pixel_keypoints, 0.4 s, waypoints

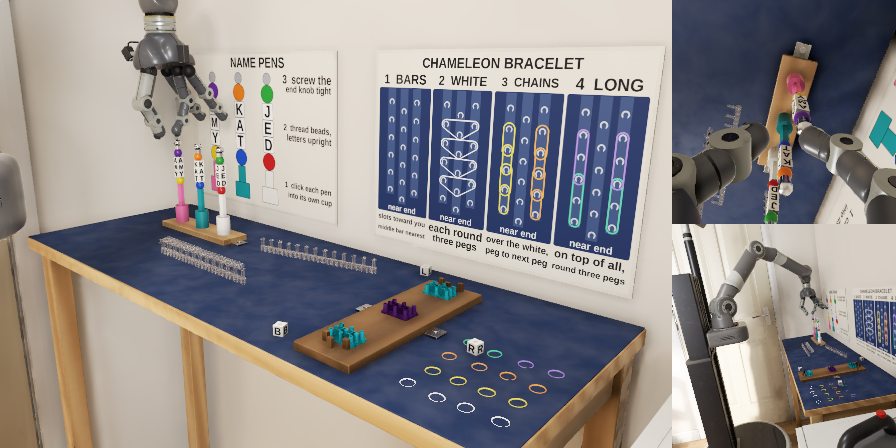R -331 -194 1199, 0 96 26, 54 -23 81, 22, tips 0 -23 176, 30 121 160, 0 22 178, -30 125 157. Base. Camera 336, 0 -97 -26

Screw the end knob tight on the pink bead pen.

R330258505335353500335351508t500500500i500503497m500500500r500499500 B500500500
